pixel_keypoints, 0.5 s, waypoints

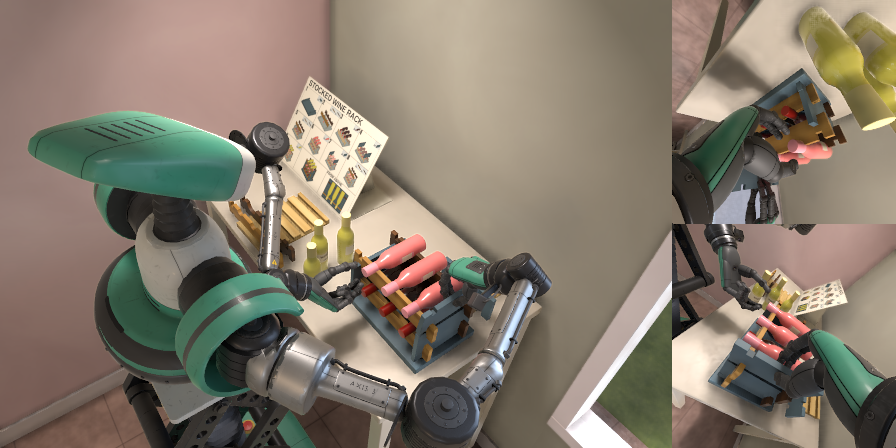R 249 157 1114, -8 66 75, -58 -64 50, 6, tips 16 37 123, 23 58 124, 6 58 124, -9 41 58, -20 38 54. L 42 120 1217, 86 -41 29, -18 -79 -59, 41, tips 15 -19 124, 23 -75 125, 6 -75 125, -10 -40 66, -22 -39 59. Base. Camera 1093, 1 -71 -70

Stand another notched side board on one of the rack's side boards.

R624554516617615510610606509t502521491i499490496m499490496r500499500l501500500 L472611500516562502519588499t501500500i500500500m500500500r500500500l501500500 B499499500
